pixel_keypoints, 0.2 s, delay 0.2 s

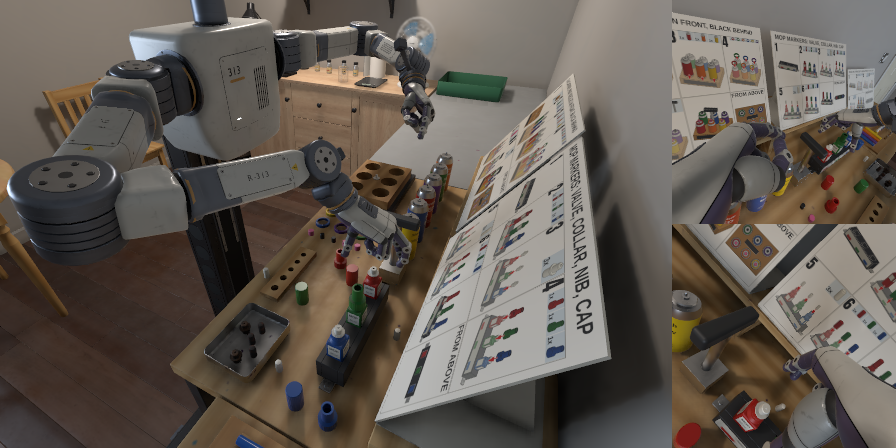R 75 62 667, 4 81 59, 98 10 -19, 96, tips 15 -11 123, 22 102 125, 6 98 126, -10 40 66, -21 39 59. L 161 -228 835, -56 83 -3, -68 -43 59, 0, tips 33 -78 95, 28 -110 121, 5 -40 64, -9 -38 59, -22 -37 55. Base. Camera 601, -1 -80 -60

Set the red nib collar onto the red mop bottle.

R536460505510533500560539510t500513501i501490500m500495499r500500500l500500500 L590302500t500500500i500500500m500500500r500500499l500500500 B500500500
